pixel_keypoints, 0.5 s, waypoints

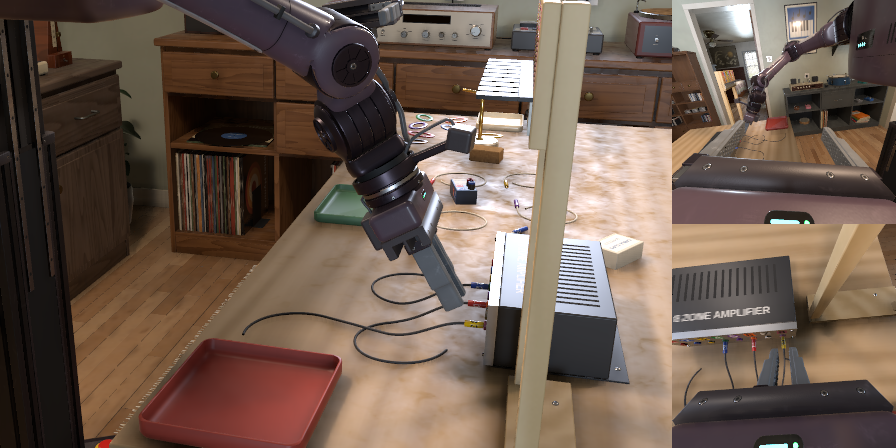R 120 72 849, 49 85 19, -22 34 -91, 14. L 13 -297 1202, -29 38 -88, -94 6 34, 110. Camera 1224, 2 -94 -34

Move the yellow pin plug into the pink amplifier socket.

R504378494572513490568530489 L528181500467209500550189500
